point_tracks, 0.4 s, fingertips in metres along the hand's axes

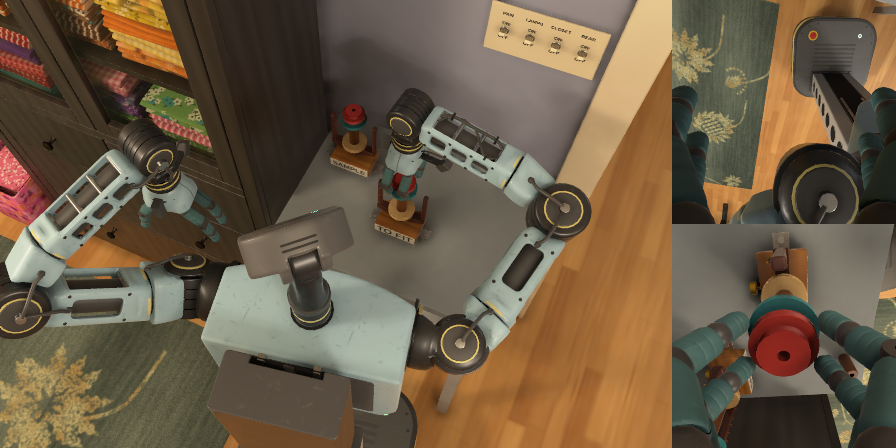R 140 -89 1380, 4 48 88, -49 77 -40, 45, tips 18 -31 131, 19 30 131, -19 31 131, -19 -30 131. L -271 -7 1197, 4 48 87, 97 19 -15, 112, tips 19 66 131, 19 -66 131, -19 -66 131, -19 66 131. Base. Camera 1361, -4 -48 -88
0: (406.4, 145.7, 1.275)
1: (410.2, 168.0, 1.393)
2: (396.1, 191.5, 1.367)
3 thumb: (0.018, -0.031, 0.131)
4 index: (0.019, 0.030, 0.131)
5 middle: (-0.019, 0.031, 0.131)
6 ring: (-0.019, -0.030, 0.131)
10: (164.6, 182.8, 1.092)
11: (217.4, 226.1, 1.187)
12: (148.0, 212.0, 1.207)
13 thumb: (0.019, 0.066, 0.131)
14 index: (0.019, -0.066, 0.131)
15 middle: (-0.019, -0.066, 0.131)
16 ring: (-0.019, 0.066, 0.131)
base: (0.000, 0.000, 0.000)

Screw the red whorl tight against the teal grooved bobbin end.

0: (406.2, 145.8, 1.276)
1: (395.9, 170.5, 1.392)
2: (410.6, 189.2, 1.369)
3 thumb: (0.018, -0.025, 0.131)
4 index: (0.019, 0.024, 0.131)
5 middle: (-0.019, 0.024, 0.131)
6 ring: (-0.019, -0.025, 0.132)
10: (164.6, 182.8, 1.093)
11: (217.4, 226.1, 1.187)
12: (148.0, 212.0, 1.208)
